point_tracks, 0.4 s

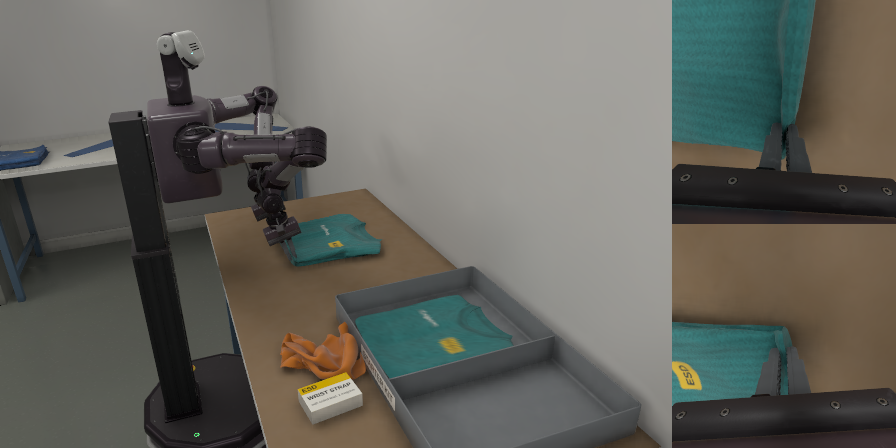R -147 104 1790, 29 84 46, -91 39 -15, 7. L -214 23 1980, 29 84 46, -91 40 -15, 5. Base. Camera 1645, -5 -91 -40
0: (278.5, 223.8, 1.735)
1: (294.4, 252.6, 1.792)
2: (286.9, 255.9, 1.788)
10: (265.0, 201.3, 1.925)
11: (273.5, 230.7, 1.978)
12: (279.8, 228.0, 1.982)
base: (0.000, 0.000, 0.000)

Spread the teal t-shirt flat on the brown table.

0: (277.7, 223.4, 1.735)
1: (296.8, 250.9, 1.794)
2: (282.7, 257.0, 1.786)
10: (264.6, 200.9, 1.923)
11: (269.6, 231.9, 1.974)
12: (282.5, 226.4, 1.982)
